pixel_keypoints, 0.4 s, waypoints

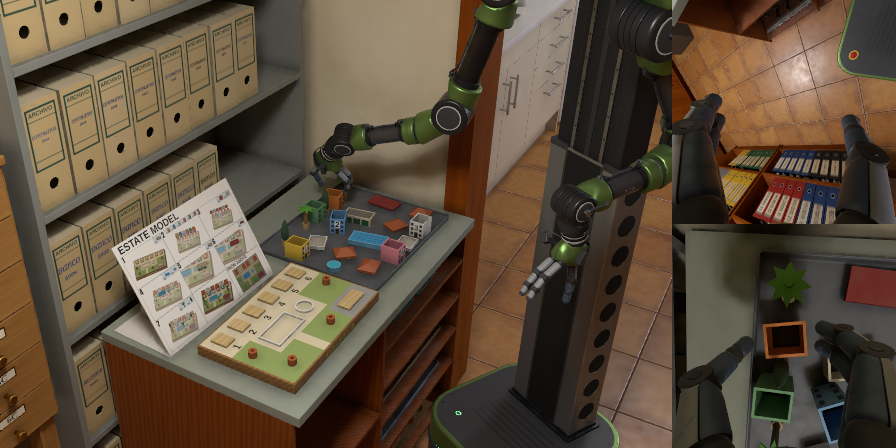R -9 -124 2574, 14 60 79, 93 19 -31, 67, tips 0 -43 146, 12 42 147, -12 42 147. L 492 165 1906, -37 89 27, 77 13 62, 126, tips 0 75 145, 12 -74 147, -12 -74 147. Base. Camera 2095, 0 -85 -52

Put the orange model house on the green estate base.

R491417507483450507511459506t500500500i500500500m500500500 L732537500 B500500500
